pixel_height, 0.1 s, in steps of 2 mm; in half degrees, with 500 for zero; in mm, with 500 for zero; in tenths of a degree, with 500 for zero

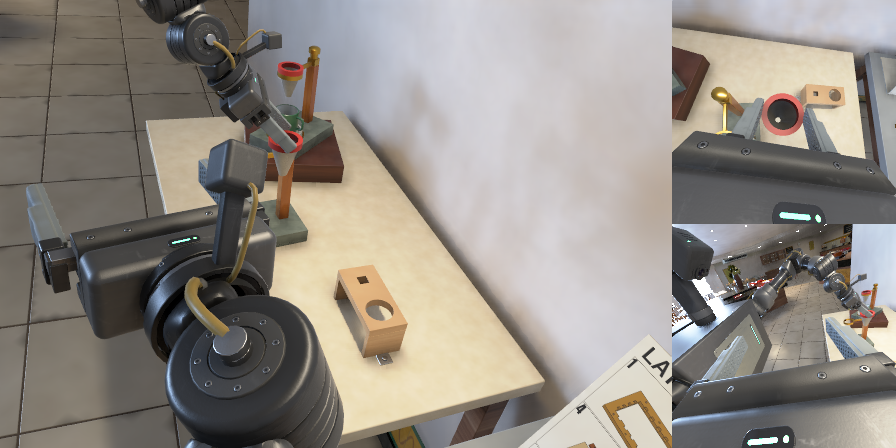R -117 253 345, -54 7 84, 84 5 53, 110. L -23 476 852, 66 74 13, 20 0 -98, 55. Base. Camera 1567, 8 61 79, 99 -13 0

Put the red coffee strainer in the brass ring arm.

R130189657 L261116549500495501492 B500500500
